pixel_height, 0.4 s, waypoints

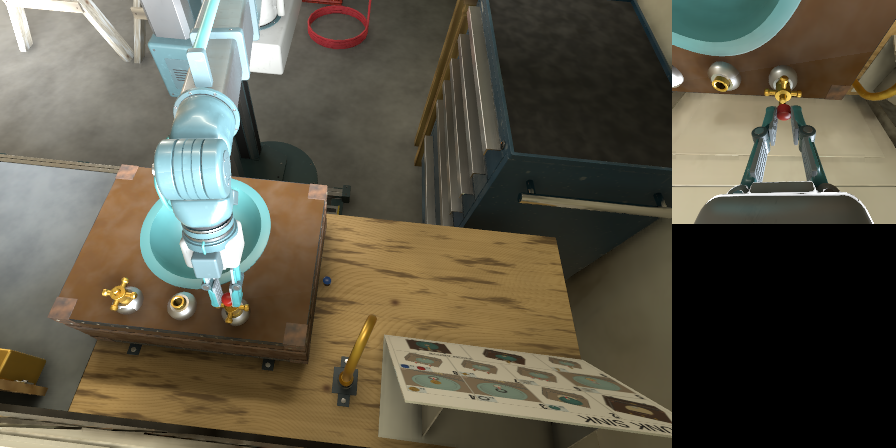R -152 566 193, -1 94 -33, 100 1 1, 18. Camera 823, 3 87 49, 100 -3 0

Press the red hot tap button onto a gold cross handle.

R225295255500497500483
